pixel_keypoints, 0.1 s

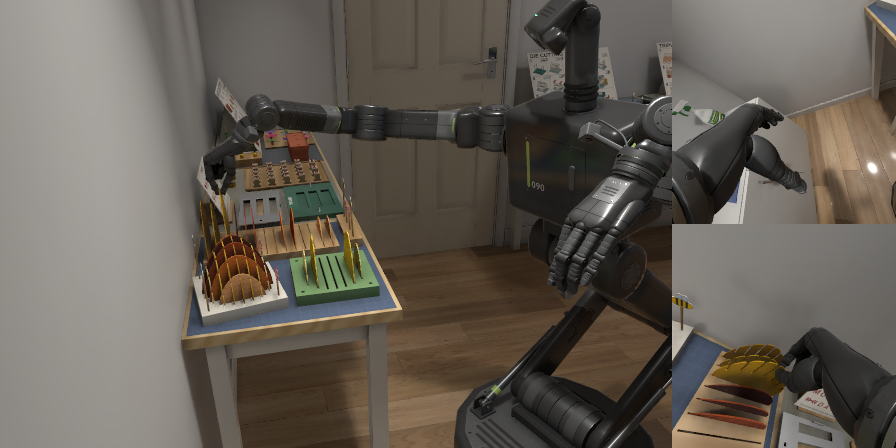R -290 -86 1389, -5 92 40, -100 -2 -7, 0, tips 15 41 124, 16 53 125, 7 44 68, -10 40 60, -21 40 55. L 361 64 803, 6 91 40, 87 -24 43, 96, tips 15 12 123, 21 -106 124, 4 -106 125, -13 -107 122, -28 -104 102. Base. Camera 629, -5 -91 -40

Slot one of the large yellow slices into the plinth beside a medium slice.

R383377500388447500380446500t501511496i502489495m500500497r500501497l500501498 L757449500773548500719580500 B500500500
